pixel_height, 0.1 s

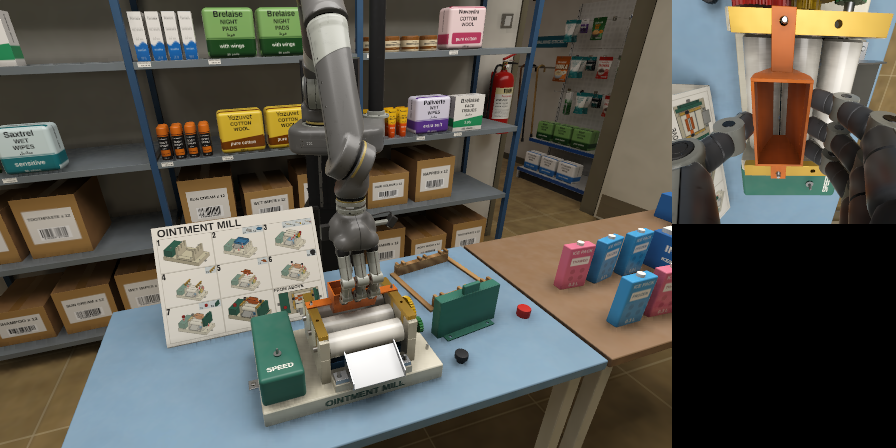R 22 468 674, 1 100 -3, 28 -3 -96, 48, tips 0 -40 176, 30 31 178, 0 32 178, -30 32 178. Base. Camera 664, -1 43 90, 100 3 0

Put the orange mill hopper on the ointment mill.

R352284195500500500485t500517496i500494499m500489498r500494499
